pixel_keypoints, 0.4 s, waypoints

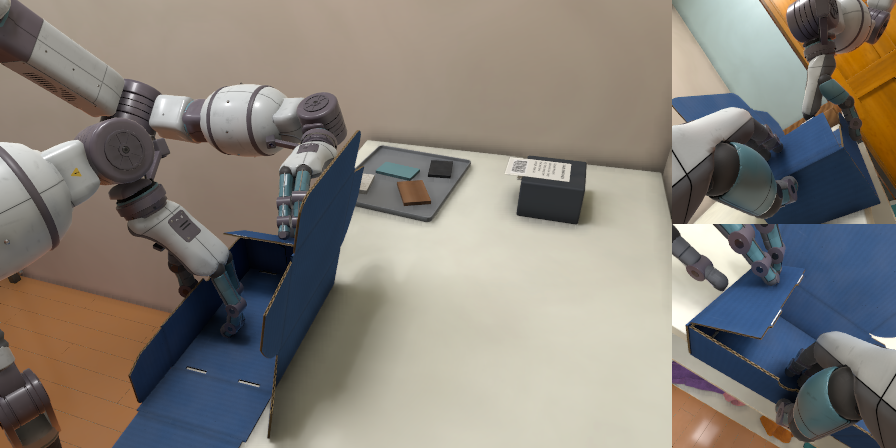R -213 114 833, -20 78 59, 91 36 -18, 43, tips 26 65 147, 30 130 153, 4 127 155. L -62 15 916, -1 99 -10, 10 10 99, 49, tips 31 -61 149, 30 -131 153, 6 -131 154. Base. Camera 1370, -5 -85 -53

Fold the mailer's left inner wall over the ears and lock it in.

R364539510343614509370635514t501503498i500500500m500497502 L474414471474521494463528501t500501500i499502501m500500500 B500500500
